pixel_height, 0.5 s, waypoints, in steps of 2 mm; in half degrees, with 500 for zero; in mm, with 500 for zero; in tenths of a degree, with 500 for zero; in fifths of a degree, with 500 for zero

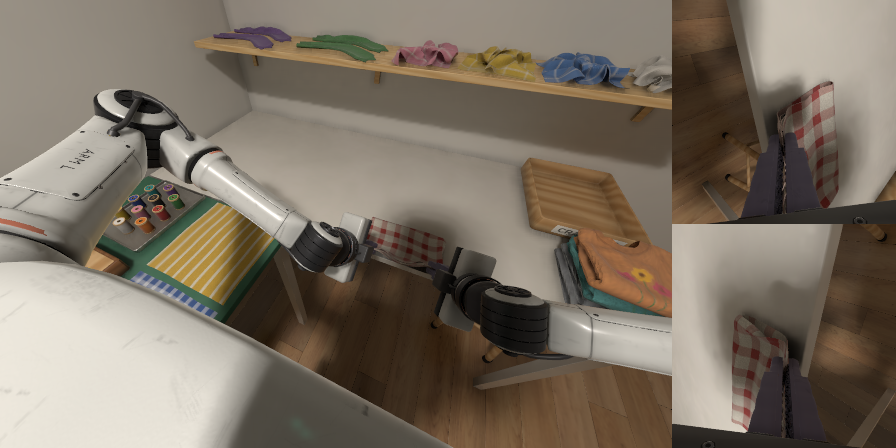R 230 467 264, 7 73 68, -30 66 -68, 4. L 88 469 325, 45 74 50, 30 -66 69, 5. Base. Head 24 49. Camera 1279, 0 76 65, 100 0 0

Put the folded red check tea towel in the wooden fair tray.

R464201484489500505497 L388182483490500505499
